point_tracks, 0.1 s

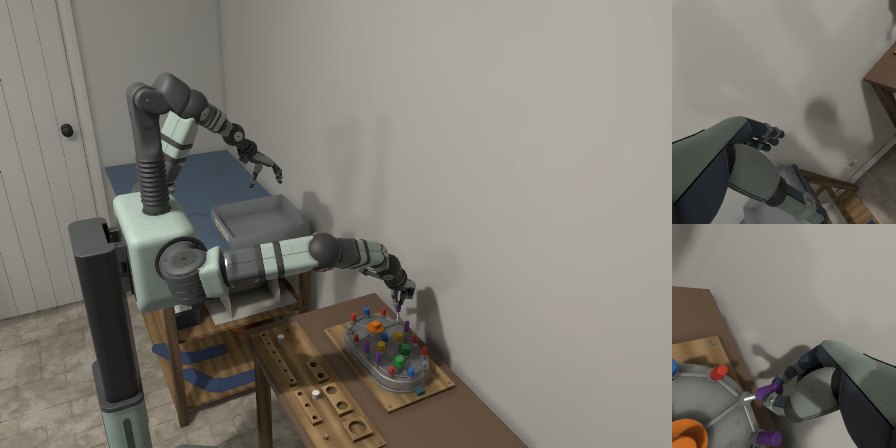R 189 235 1668, -4 88 47, 68 -32 66, 4, tips 13 26 104, 13 48 106, 6 37 55, -9 36 48. L -232 -136 1860, -3 88 47, -89 19 -42, 81, tips 13 10 103, 18 -89 104, 3 -89 105, -11 -90 102. Base. Camera 1108, 3 -88 -47
0: (402.5, 267.9, 1.611)
1: (396.3, 303.7, 1.660)
2: (401.1, 300.4, 1.675)
3: (0.013, 0.026, 0.104)
4: (0.013, 0.048, 0.106)
5: (0.006, 0.037, 0.055)
6: (-0.009, 0.036, 0.048)
10: (263.8, 147.6, 1.804)
11: (250.5, 184.3, 1.839)
12: (279.0, 179.4, 1.881)
13: (0.013, 0.010, 0.103)
14: (0.018, -0.089, 0.104)
15: (0.003, -0.089, 0.105)
16: (-0.011, -0.090, 0.102)
base: (0.000, 0.000, 0.000)

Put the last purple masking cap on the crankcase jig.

0: (402.9, 268.4, 1.613)
1: (396.8, 304.0, 1.662)
2: (400.9, 301.2, 1.675)
3: (0.014, 0.033, 0.103)
4: (0.014, 0.040, 0.103)
6: (-0.009, 0.035, 0.048)
